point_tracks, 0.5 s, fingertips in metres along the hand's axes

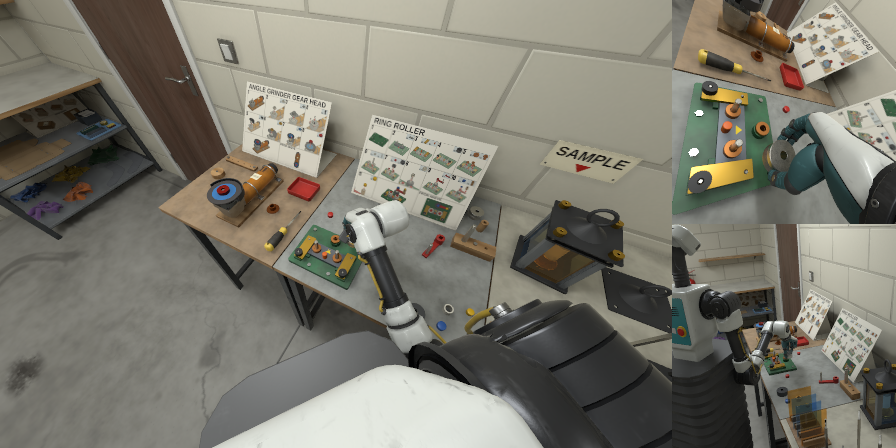R 58 41 740, 0 62 79, -46 -70 55, 42, tips 16 17 124, 24 74 126, 6 74 126, -10 43 56, -22 41 51. Base. Head -22 52. Camera 701, 0 -61 -79
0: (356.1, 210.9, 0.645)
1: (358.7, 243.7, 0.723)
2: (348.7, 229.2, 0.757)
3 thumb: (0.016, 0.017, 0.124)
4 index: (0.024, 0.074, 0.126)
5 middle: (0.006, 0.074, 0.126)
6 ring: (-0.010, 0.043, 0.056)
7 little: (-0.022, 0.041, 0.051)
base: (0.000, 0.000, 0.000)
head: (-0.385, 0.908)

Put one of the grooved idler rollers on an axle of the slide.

0: (339.5, 204.0, 0.623)
1: (344.7, 235.7, 0.707)
2: (333.8, 226.6, 0.728)
3 thumb: (0.018, 0.041, 0.119)
4 index: (0.023, 0.062, 0.124)
5 middle: (0.006, 0.062, 0.122)
6 ring: (-0.010, 0.044, 0.056)
7 little: (-0.021, 0.041, 0.052)
